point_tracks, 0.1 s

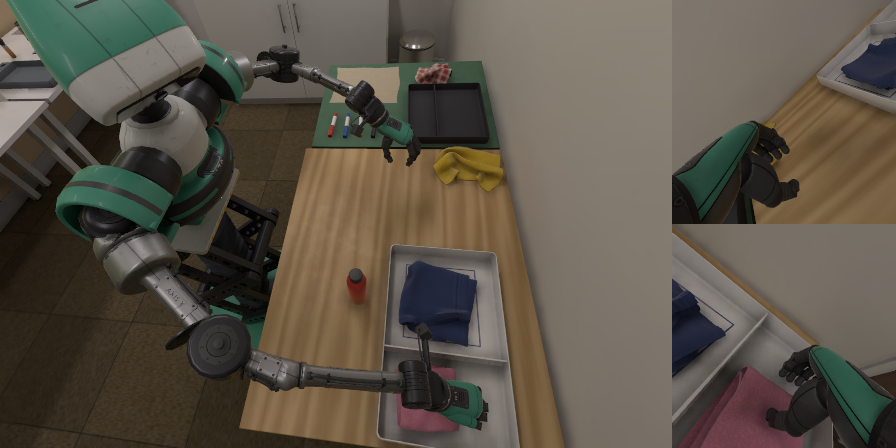R 258 380 729, 9 56 82, 98 7 -16, 48, tips 16 13 124, 21 75 125, 4 76 126, -12 76 122, -27 78 109. L 187 -189 990, 17 58 80, -93 -17 32, 39, tips 15 -20 124, 21 -74 125, 4 -74 126, -13 -75 122, -28 -77 109. Base. Camera 876, -10 -56 -82
0: (466.3, 389.6, 0.630)
1: (437.7, 396.0, 0.734)
2: (470.1, 400.7, 0.723)
3: (0.016, 0.013, 0.124)
4: (0.021, 0.075, 0.125)
5: (0.004, 0.076, 0.126)
6: (-0.012, 0.076, 0.122)
7: (-0.027, 0.078, 0.109)
10: (397.7, 126.0, 0.894)
11: (388.6, 157.9, 0.999)
12: (408.5, 160.1, 0.980)
13: (0.015, -0.020, 0.124)
14: (0.021, -0.074, 0.125)
15: (0.004, -0.074, 0.126)
16: (-0.013, -0.075, 0.122)
17: (-0.028, -0.077, 0.109)
base: (0.000, 0.000, 0.000)

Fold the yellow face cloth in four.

0: (466.9, 389.0, 0.622)
1: (439.0, 395.7, 0.726)
2: (470.5, 400.2, 0.715)
3: (0.015, 0.016, 0.124)
4: (0.021, 0.076, 0.125)
6: (-0.012, 0.077, 0.122)
7: (-0.027, 0.079, 0.109)
10: (397.7, 125.9, 0.894)
11: (388.6, 157.9, 0.999)
12: (408.5, 160.0, 0.980)
